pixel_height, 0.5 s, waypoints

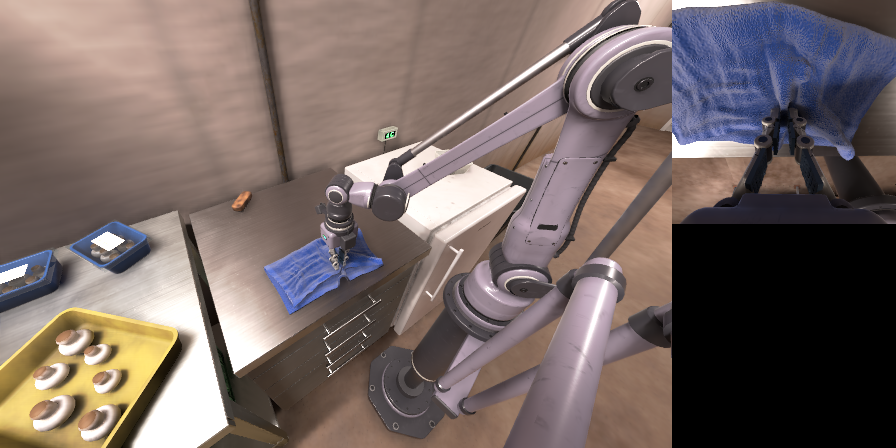R 8 495 373, 0 100 0, 85 0 52, 8. Camera 521, 0 69 73, 100 0 0

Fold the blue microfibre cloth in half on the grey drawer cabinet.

R338260031500500500496
